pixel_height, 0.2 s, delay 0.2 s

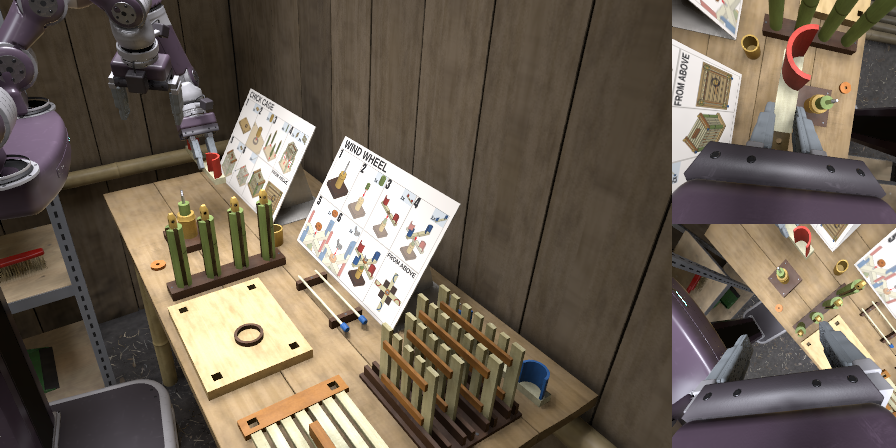R -364 336 996, -10 95 31, 99 10 -1, 94. L -338 557 1257, 26 86 -44, -86 0 -51, 27. Base. Camera 747, 0 51 86, 100 1 0

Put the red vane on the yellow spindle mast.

R151113411500500500500 L203157209499502500473 B500500500
